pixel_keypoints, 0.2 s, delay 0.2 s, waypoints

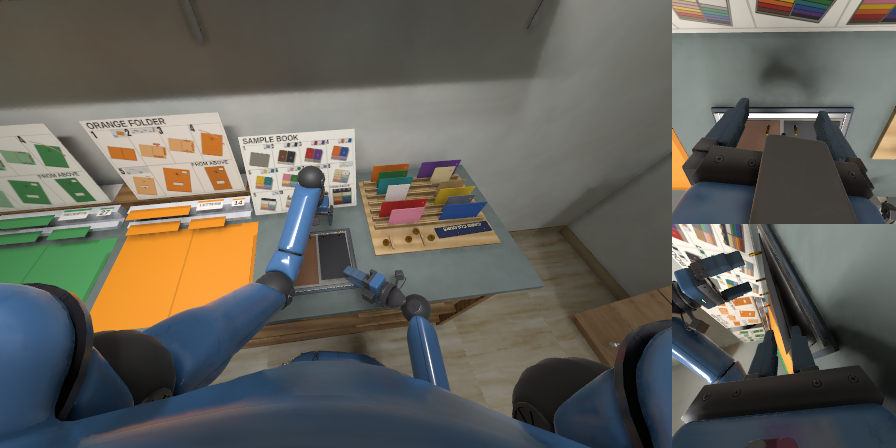R 44 162 729, -76 -29 59, 20 75 63, 22. L -74 -14 833, -1 51 86, 100 6 -2, 94. Base. Camera 731, 0 -58 -81

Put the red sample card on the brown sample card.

R548603453513575480518586476 L477464501495494500464491501 B500500500
